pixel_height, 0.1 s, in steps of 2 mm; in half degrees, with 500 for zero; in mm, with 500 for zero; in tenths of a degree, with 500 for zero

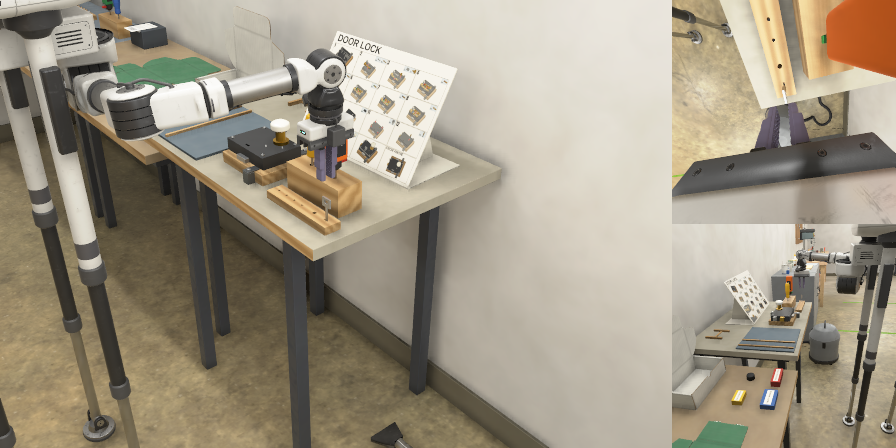R -24 675 1340, -1 100 0, 78 1 62, 14. Base. Camera 1691, 0 51 86, 100 0 0

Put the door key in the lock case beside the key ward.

R325183495500500500500
